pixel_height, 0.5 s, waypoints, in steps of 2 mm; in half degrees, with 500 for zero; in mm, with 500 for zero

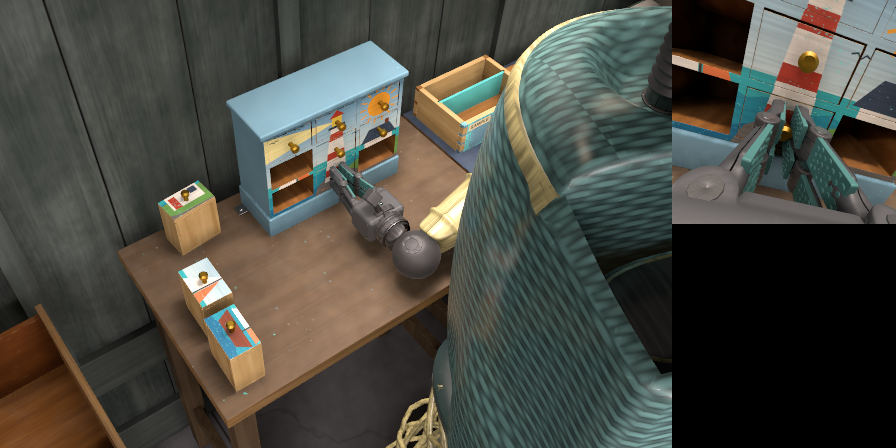R 15 1013 998, -58 0 82, 82 0 58, 9. Camera 1899, 0 75 66, 100 0 0

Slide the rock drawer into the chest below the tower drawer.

R340177443500500500524
